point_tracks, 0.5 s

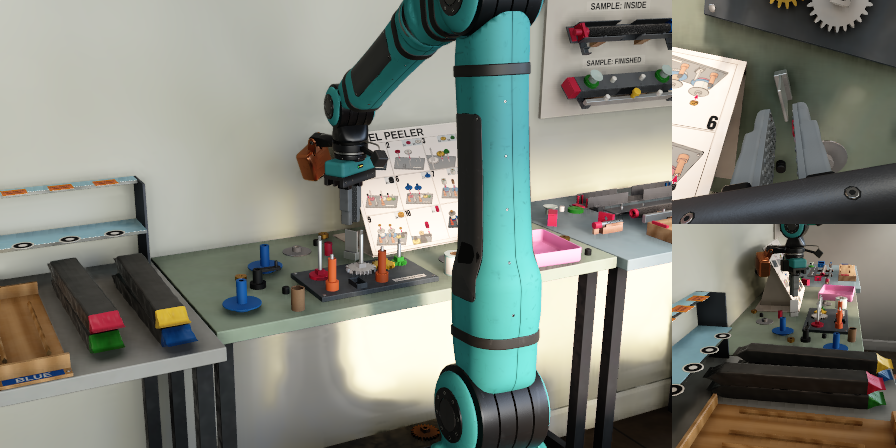R 29 -14 1737, 1 96 28, -59 23 -77, 15. Camera 568, -1 -96 -28
0: (349.3, 156.8, 1.704)
1: (354.7, 214.0, 1.751)
2: (344.4, 218.0, 1.724)

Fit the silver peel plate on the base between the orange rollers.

0: (349.5, 176.2, 1.715)
1: (354.9, 232.4, 1.763)
2: (344.7, 236.7, 1.735)
